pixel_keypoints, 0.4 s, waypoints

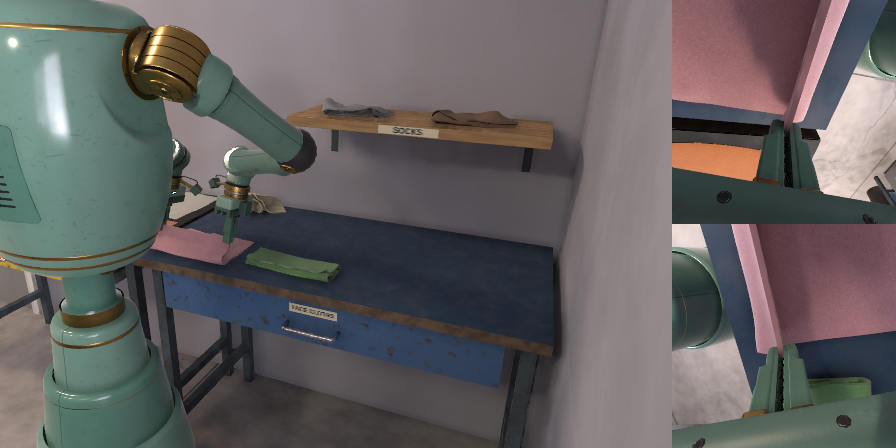R -292 39 1382, -21 94 25, 35 -16 92, 3. L -501 4 1459, -25 93 25, -36 15 -92, 3. Base. Camera 1390, 2 -93 -36

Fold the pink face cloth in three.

R407467533394530516399529522 L341451533327510517334510522 B500500500
